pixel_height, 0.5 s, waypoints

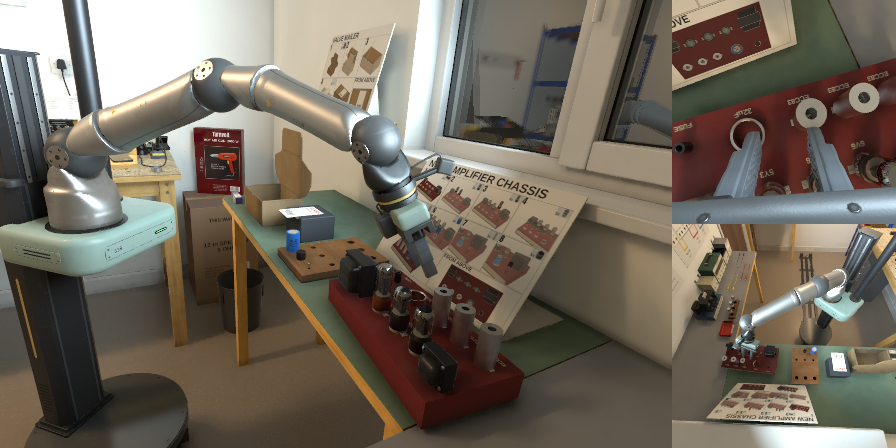R 165 263 576, 46 89 3, 17 -5 -98, 37. Base. Camera 411, 2 33 94, 100 -6 0

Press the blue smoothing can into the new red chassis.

R382226182491442517510 B500500500
